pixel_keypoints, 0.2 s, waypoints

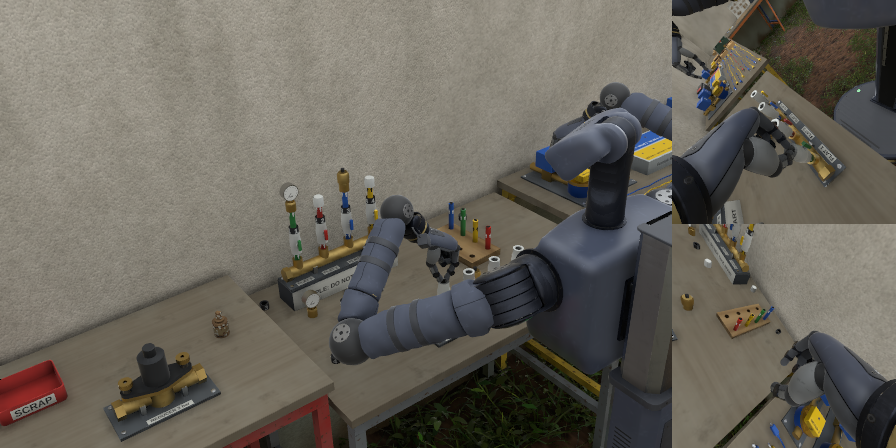R 618 -164 2009, 7 86 50, -88 -19 45, 17, tips 15 25 125, 15 70 125, 7 43 74, -10 41 66, -22 39 60. L 253 122 1751, 8 86 51, -94 23 -24, 0, tips 16 -37 123, 16 -55 124, 6 -44 73, -10 -40 65, -21 -39 58. Base. Camera 1173, -8 -86 -50

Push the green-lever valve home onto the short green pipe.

R730346500731409501721406499t500500500i500500500m500500500r500500499l500500500 L605518503601584502611580503t499505502i499494502m500500502r500500501l500500501 B500500500
